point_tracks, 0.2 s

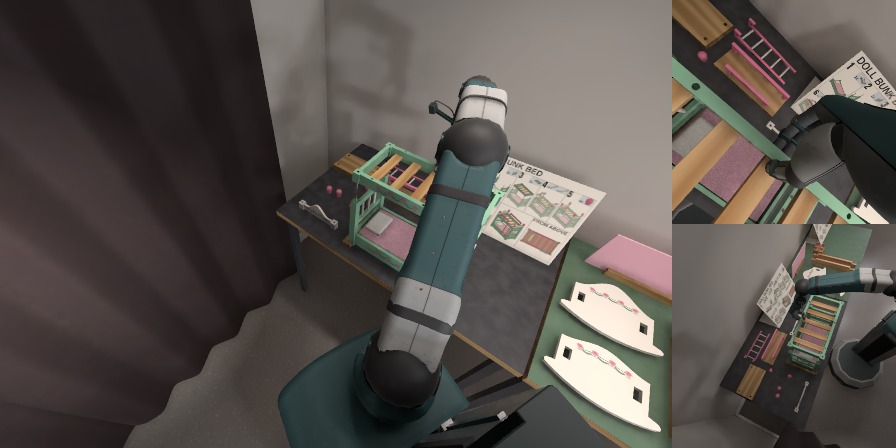R 318 -173 853, -34 85 40, 52 -18 84, 15, tips 15 32 124, 21 60 125, 4 62 125. Base. Camera 895, 0 -64 -77
0: (457.5, 129.3, 0.806)
1: (436.3, 167.5, 0.839)
2: (438.6, 167.4, 0.868)
3: (0.015, 0.032, 0.124)
4: (0.021, 0.060, 0.125)
5: (0.004, 0.062, 0.125)
base: (0.000, 0.000, 0.000)

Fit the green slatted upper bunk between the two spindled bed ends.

0: (457.2, 130.3, 0.808)
1: (436.6, 168.3, 0.848)
2: (437.9, 168.2, 0.865)
3: (0.016, 0.050, 0.117)
4: (0.020, 0.050, 0.122)
5: (0.005, 0.053, 0.121)
